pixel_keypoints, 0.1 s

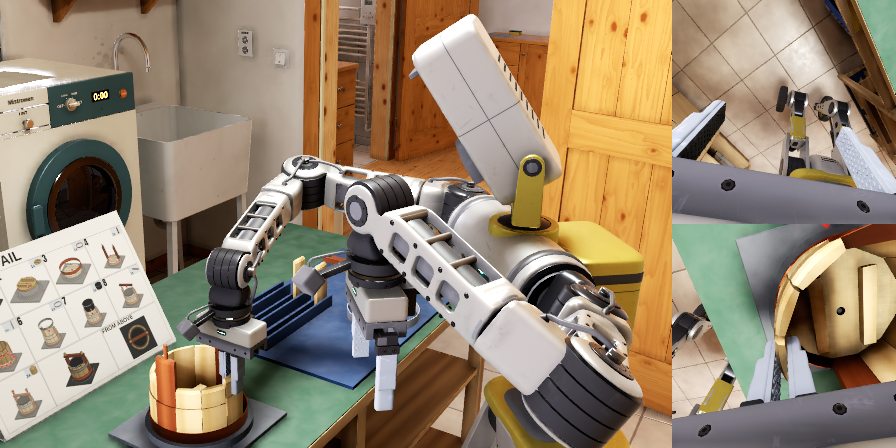R -171 265 1321, -2 94 34, -85 -20 48, 9. L 42 175 944, -2 94 34, -19 -34 92, 110. Base. Camera 1638, 2 -94 -34

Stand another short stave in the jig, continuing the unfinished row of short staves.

R395647502401745504392740501 L539580500 B500500500
